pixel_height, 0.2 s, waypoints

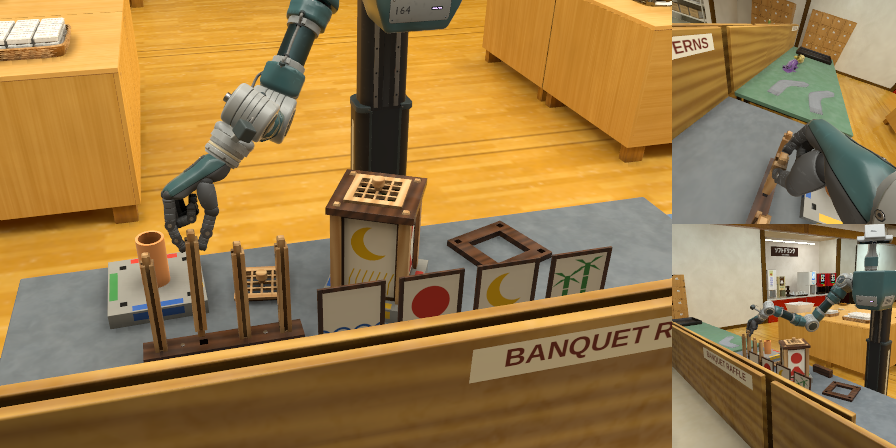R -226 578 910, 4 93 -38, -98 -4 -21, 4, tips 15 33 124, 16 60 125, 7 44 64, -10 41 57, -22 41 52. Base. Camera 800, 0 51 86, 100 0 0

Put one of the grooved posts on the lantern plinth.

R189229244501499501496t503528489i505473488m500500499r500500500l501500500 B500500500
